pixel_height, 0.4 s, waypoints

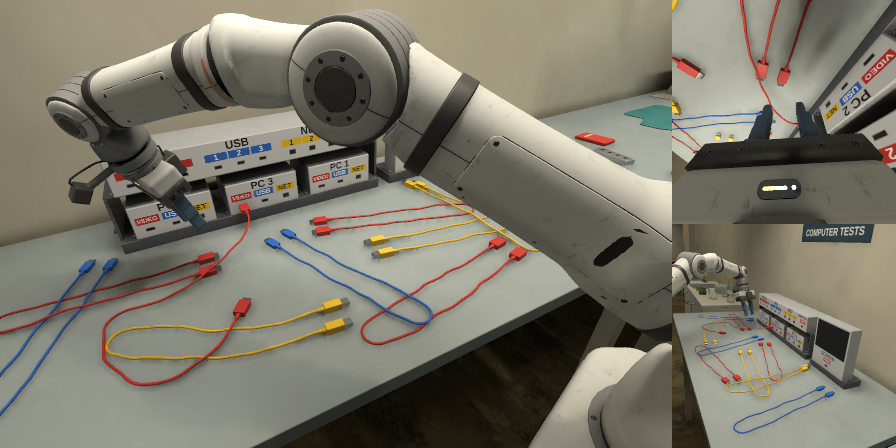R -266 313 543, 26 92 29, -74 0 67, 34. Camera 412, -2 53 85, 100 5 0

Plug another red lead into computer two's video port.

R181229081497530504500
